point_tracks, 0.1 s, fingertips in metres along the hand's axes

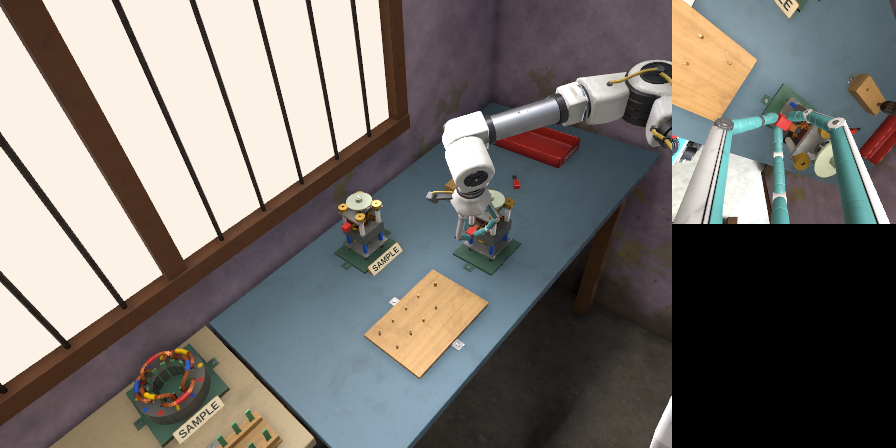R 332 16 1187, 25 45 86, 56 -79 25, 17, tips 0 -17 201, 14 3 201, -13 -4 197. Base. Camera 1004, -15 -72 -68
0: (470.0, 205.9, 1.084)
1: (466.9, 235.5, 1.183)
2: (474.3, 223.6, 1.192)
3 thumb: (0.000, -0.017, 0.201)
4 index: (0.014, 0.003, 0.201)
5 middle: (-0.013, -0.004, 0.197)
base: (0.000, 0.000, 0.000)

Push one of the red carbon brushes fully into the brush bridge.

0: (471.0, 204.5, 1.087)
1: (470.0, 231.4, 1.187)
2: (474.2, 224.8, 1.192)
3 thumb: (0.000, 0.008, 0.193)
4 index: (0.004, 0.004, 0.197)
5 middle: (-0.010, -0.002, 0.197)
